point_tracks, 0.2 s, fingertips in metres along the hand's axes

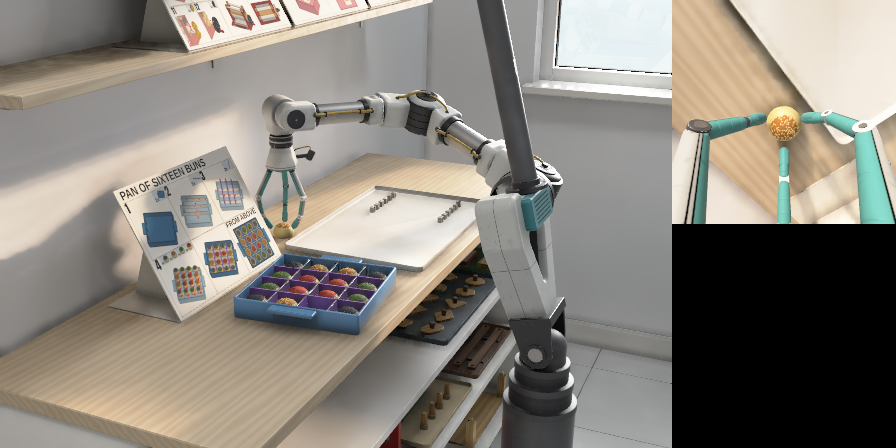R -137 -5 2415, 1 95 33, -8 32 -94, 55, tips 0 -34 200, 29 17 199, -30 17 200. Base. Camera 821, 0 -95 -33
0: (281.0, 176.5, 2.376)
1: (284.0, 216.5, 2.450)
2: (280.1, 225.8, 2.379)
3 thumb: (0.000, -0.034, 0.200)
4 index: (0.029, 0.017, 0.199)
5 middle: (-0.030, 0.017, 0.200)
base: (0.000, 0.000, 0.000)

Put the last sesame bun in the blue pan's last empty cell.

0: (281.2, 181.2, 2.379)
1: (284.1, 221.4, 2.451)
2: (280.5, 230.1, 2.386)
3 thumb: (0.000, -0.032, 0.200)
4 index: (0.028, 0.016, 0.199)
5 middle: (-0.028, 0.016, 0.200)
